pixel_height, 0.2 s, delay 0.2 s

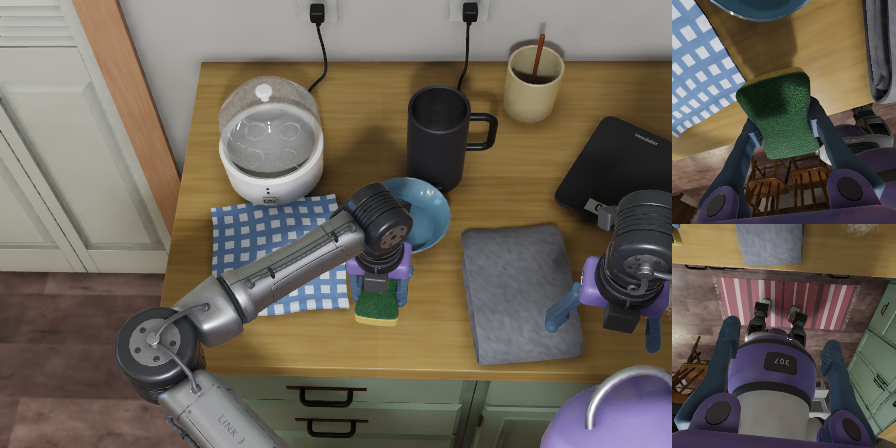R 267 926 424, 0 100 0, 97 0 -25, 100. L 8 1135 587, 0 100 0, 99 0 -14, 48. Camera 1228, -4 85 53, 100 5 0

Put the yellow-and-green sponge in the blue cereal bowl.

R602327302 L390250095500500500499
